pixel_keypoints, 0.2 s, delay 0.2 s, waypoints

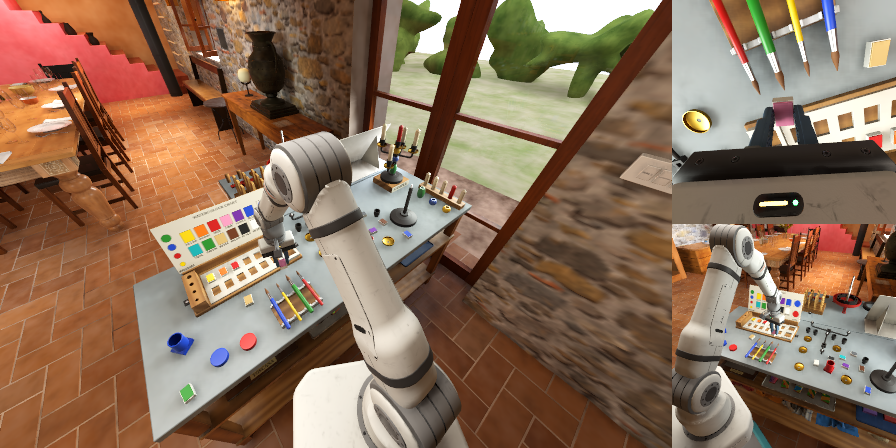R -195 136 811, 1 73 69, -91 28 -29, 25. Base. Camera 745, 0 -73 -68

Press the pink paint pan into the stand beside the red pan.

R413512539425543532420547539 B501500500
